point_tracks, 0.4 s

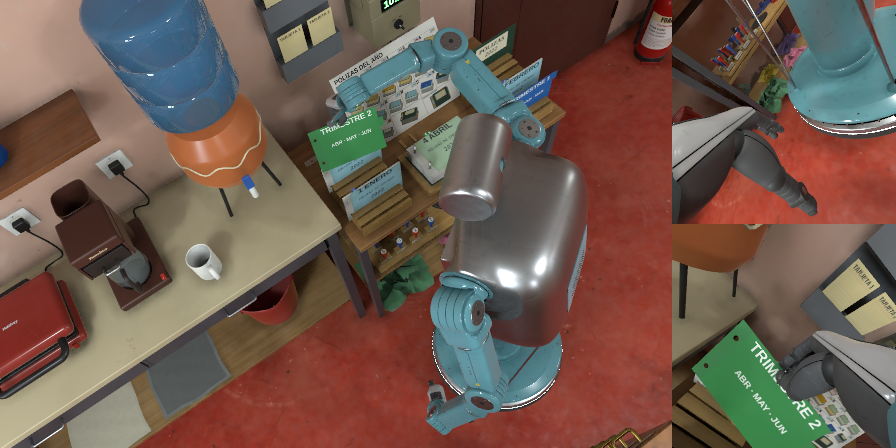R 19 -296 1648, 21 52 83, -52 -66 55, 0, tips 18 53 117, 21 63 127, 4 61 126. L 341 594 1828, 19 59 79, 15 78 -61, 96, tips 15 12 123, 21 -106 124, 4 -106 125. Base. Camera 2327, -17 -47 -87
0: (332.6, 94.2, 1.549)
1: (343.2, 124.9, 1.643)
2: (339.6, 121.1, 1.654)
3: (0.018, 0.053, 0.117)
4: (0.021, 0.063, 0.127)
5: (0.004, 0.061, 0.126)
10: (437.0, 390.9, 1.734)
11: (443.5, 421.1, 1.793)
12: (434.1, 386.7, 1.864)
13: (0.015, 0.012, 0.123)
14: (0.021, -0.106, 0.124)
15: (0.004, -0.106, 0.125)
base: (0.000, 0.000, 0.000)

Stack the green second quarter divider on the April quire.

0: (341.1, 75.5, 1.575)
1: (356.8, 111.3, 1.643)
2: (353.7, 109.2, 1.658)
3: (0.019, 0.060, 0.113)
4: (0.021, 0.057, 0.126)
5: (0.004, 0.058, 0.125)
10: (436.9, 390.9, 1.734)
11: (443.4, 421.1, 1.793)
12: (434.0, 386.7, 1.864)
